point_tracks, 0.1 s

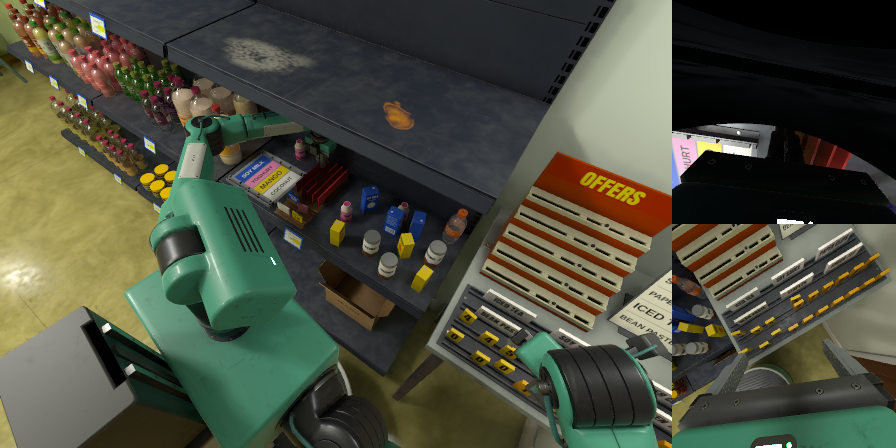R 331 238 507, 34 36 87, 54 68 -49, 110. L -57 -235 1248, -2 59 81, 81 48 -34, 3. Base. Camera 916, 2 -59 -81
0: (567.1, 378.2, 0.402)
1: (511.7, 338.2, 0.539)
2: (582.9, 413.9, 0.475)
10: (319.6, 137.8, 1.151)
11: (322.7, 163.9, 1.244)
12: (318.0, 161.4, 1.252)
base: (0.000, 0.000, 0.000)

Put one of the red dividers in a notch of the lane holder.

0: (567.4, 378.5, 0.402)
1: (511.8, 338.4, 0.539)
2: (583.1, 414.1, 0.475)
10: (318.7, 133.2, 1.137)
11: (321.6, 159.8, 1.230)
12: (317.5, 157.7, 1.237)
